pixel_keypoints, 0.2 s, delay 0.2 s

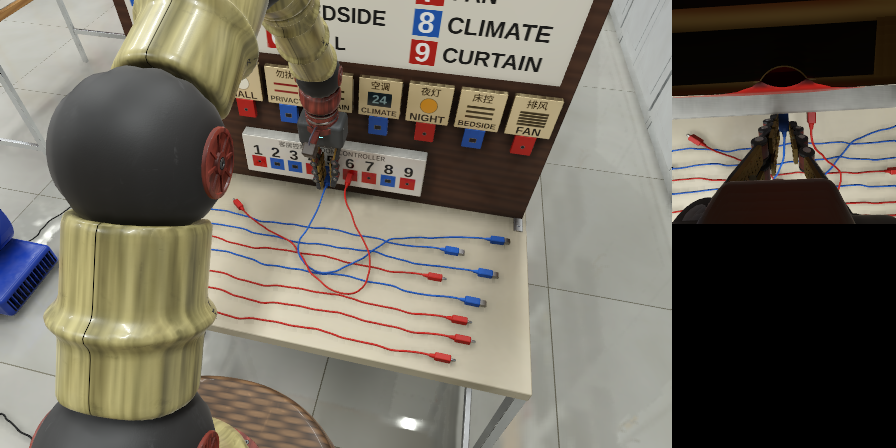R -19 -104 1060, 4 58 81, 97 18 -17, 15. Camera 820, -1 -67 -74

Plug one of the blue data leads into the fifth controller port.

R488367505487423504496426507
